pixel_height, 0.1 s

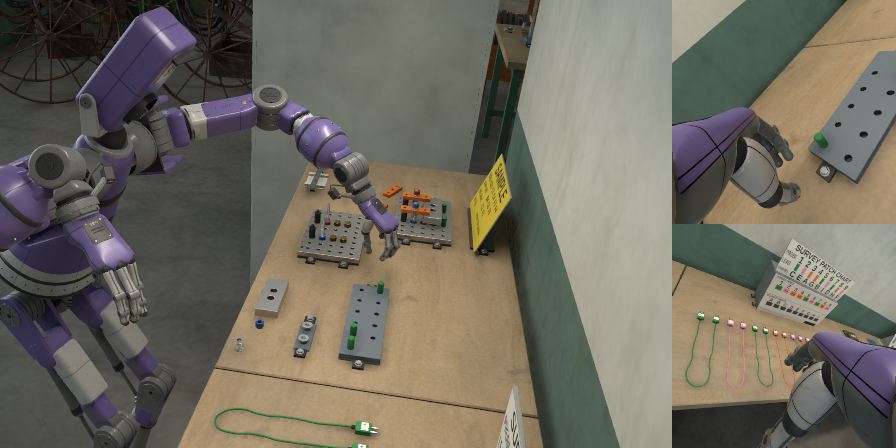R -307 636 872, 0 100 0, 76 0 -65, 96, tips 15 -12 123, 21 106 124, 4 106 125, -13 107 122. L 165 862 1433, 0 100 0, -85 0 53, 28, tips 15 -25 125, 24 -68 125, 6 -69 125, -10 -40 66. Base. Camera 954, 3 48 88, 100 -7 0

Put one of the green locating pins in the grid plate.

R117295318t500500500 L382260094500486500501t500500500i500500500m500501500r500500500
